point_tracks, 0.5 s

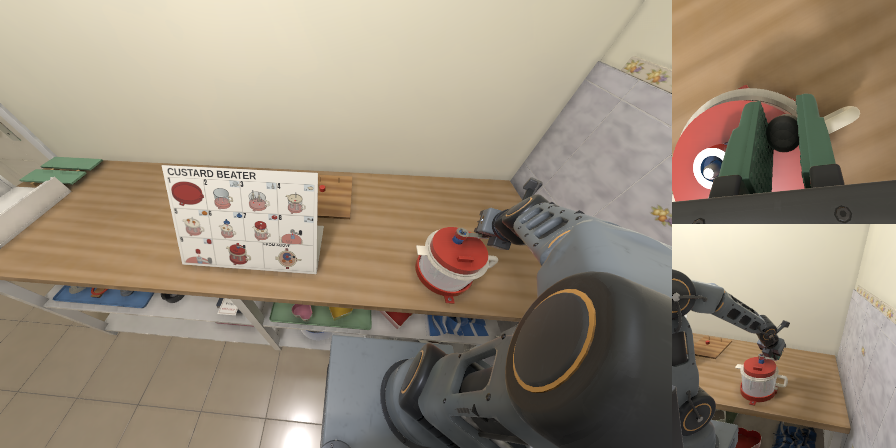R 386 14 571, 24 9 97, 92 31 -26, 20. Base. Camera 627, 0 -65 -76
0: (514.0, 224.3, 0.455)
1: (480.6, 225.9, 0.576)
2: (497.8, 230.9, 0.566)
base: (0.000, 0.000, 0.000)

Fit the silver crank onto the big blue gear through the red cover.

0: (512.7, 226.2, 0.459)
1: (484.1, 228.4, 0.577)
2: (492.7, 231.0, 0.572)
